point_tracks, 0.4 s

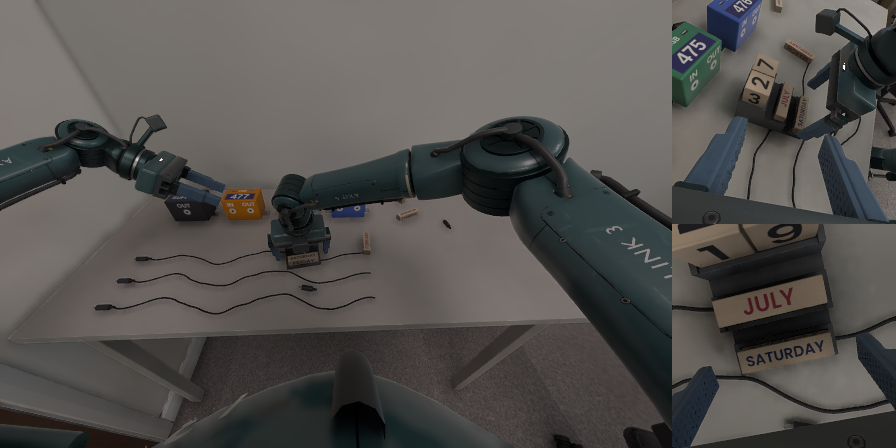R -86 71 564, -5 57 82, 98 -12 15, 108. L -260 -67 487, 80 33 50, 27 54 -80, 57. Base. Camera 477, 0 -75 -66
0: (296.7, 224.0, 0.466)
1: (275.1, 254.7, 0.555)
2: (326.1, 247.4, 0.574)
10: (148.2, 166.8, 0.428)
11: (212.4, 200.1, 0.457)
12: (217.9, 184.9, 0.518)
base: (0.000, 0.000, 0.000)

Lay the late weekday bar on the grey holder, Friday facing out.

0: (290.8, 184.6, 0.393)
1: (266.5, 227.1, 0.482)
2: (326.1, 219.7, 0.501)
10: (148.1, 166.7, 0.427)
11: (212.4, 200.0, 0.456)
12: (217.9, 184.8, 0.517)
